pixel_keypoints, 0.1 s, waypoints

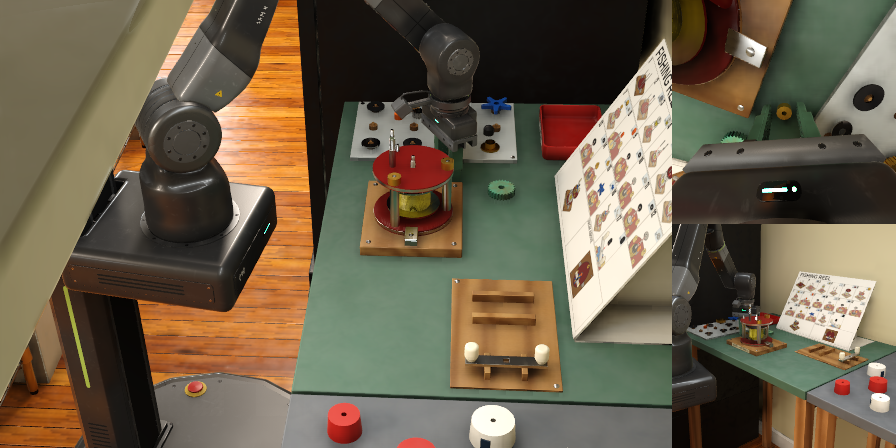R 193 -92 1897, 4 82 57, -41 -51 75, 35. Base. Camera 1041, -4 -81 -58

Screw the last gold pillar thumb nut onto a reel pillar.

R611329500613424507607415493 B500500500
